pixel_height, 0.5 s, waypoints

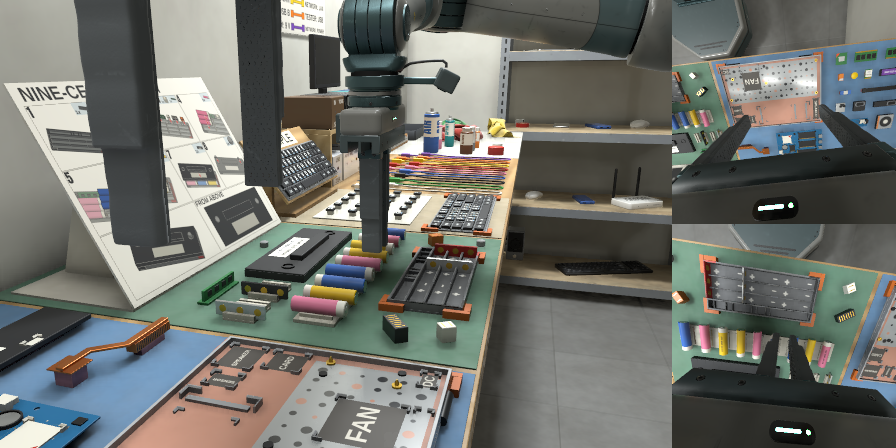R 47 209 702, 1 100 0, -32 1 -95, 18. L -69 63 317, 0 100 0, -28 0 -96, 128. Base. Camera 277, 0 26 97, 100 1 0

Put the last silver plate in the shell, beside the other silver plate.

R241270058500502501500 L213187214 B500500500
